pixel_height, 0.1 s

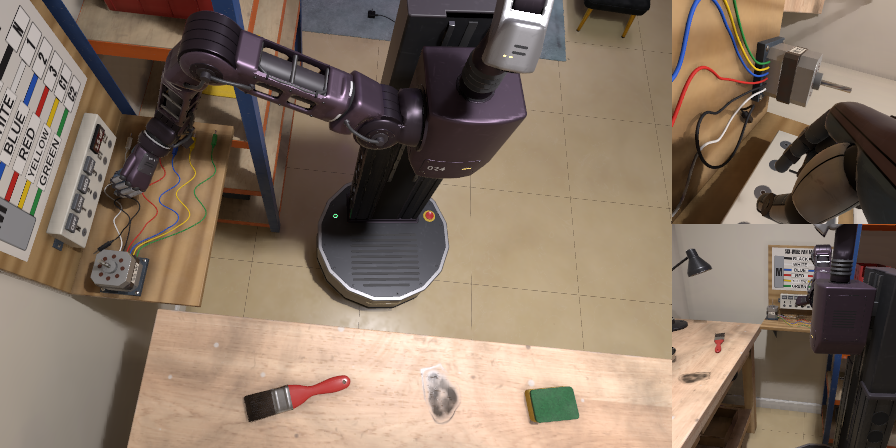R -414 909 393, -84 53 -7, 8 0 -100, 11, tips 12 23 105, 13 57 105, 6 36 63, -8 34 55, -18 33 50. Base. Camera 998, 5 94 33, 100 -6 0

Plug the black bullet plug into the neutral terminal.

R118188086499492501501t500500500i501501500m500500500r500500500l500500500 B500500500
